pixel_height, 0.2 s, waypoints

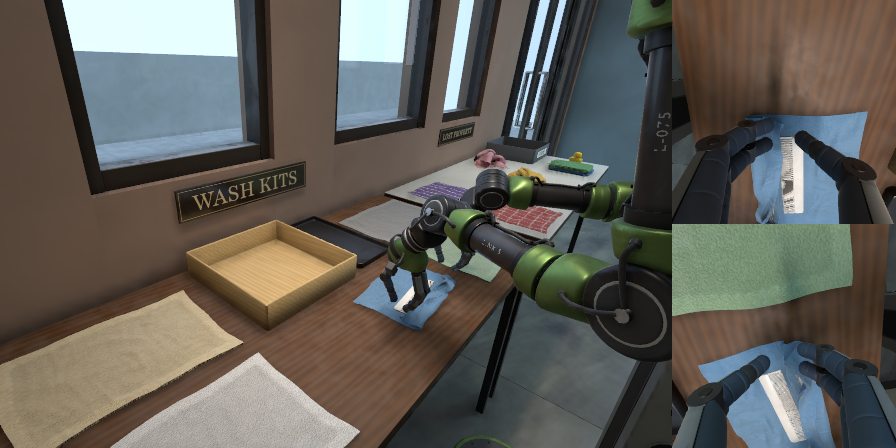R 325 489 877, -1 100 0, 67 1 -74, 30, tips 0 -24 145, 12 23 146, -12 23 147. L 166 488 693, 0 100 0, -75 0 66, 22, tips 0 20 145, 12 -19 147, -12 -19 147. Base. Camera 546, 2 41 91, 100 -4 0

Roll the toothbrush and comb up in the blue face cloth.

R447261057500500500501t500500500i500501500m500499499 L399300057t500500500i500500500m500500500 B500496500
